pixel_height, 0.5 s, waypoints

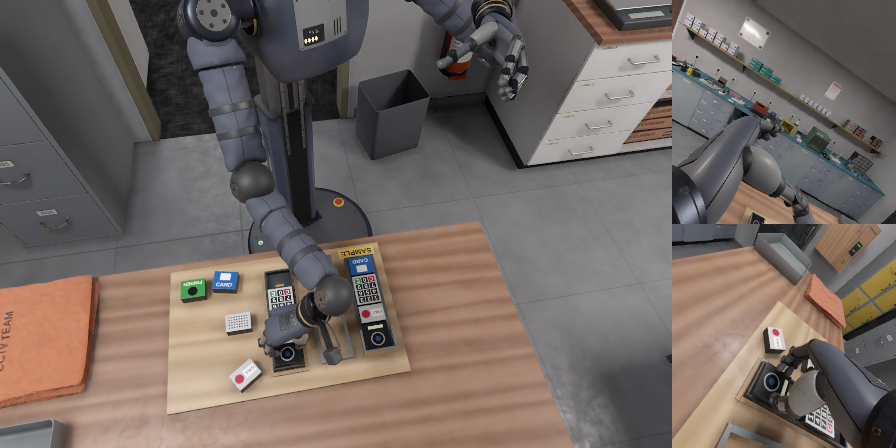R -95 946 297, 0 100 0, -99 0 -17, 34, tips 15 22 125, 24 71 125, 7 71 125, -10 40 66, -22 39 60. L 224 458 587, -68 23 -70, -66 24 72, 96, tips 15 12 123, 21 -106 124, 4 -106 125, -13 -107 122, -28 -104 102. Camera 1011, 1 84 54, 100 -1 0

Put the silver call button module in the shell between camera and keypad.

R280345087492493498537t500482500i500519500m500519500r500500500l500500500 L472071553500500500500
